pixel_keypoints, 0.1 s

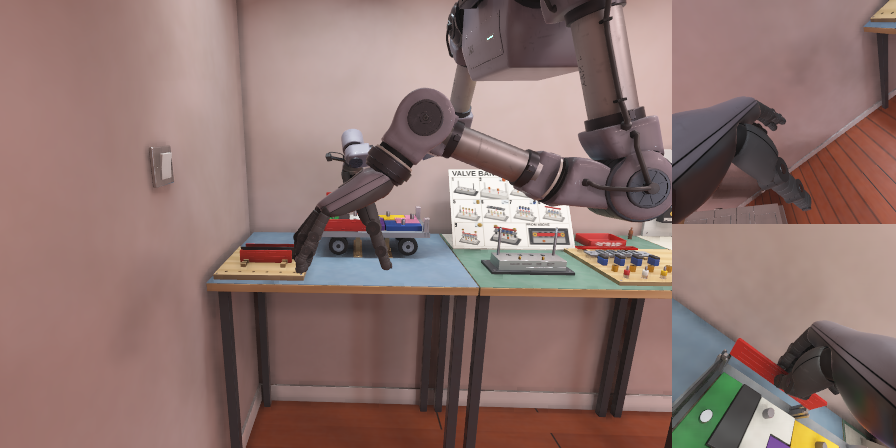R 43 -109 1457, 1 96 28, 1 -28 96, 0, tips 15 40 124, 21 54 126, 5 54 125, -12 43 56, -28 41 51. L 13 54 572, 1 99 15, 100 0 -9, 96, tips 15 12 123, 26 -105 124, 5 -106 125, -16 -106 122, -40 -102 103. Base. Camera 415, 0 -97 -24

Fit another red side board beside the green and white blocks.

R511407499511456500511455500t501512495i499492497m500495497r500500500l500500500 B500500500
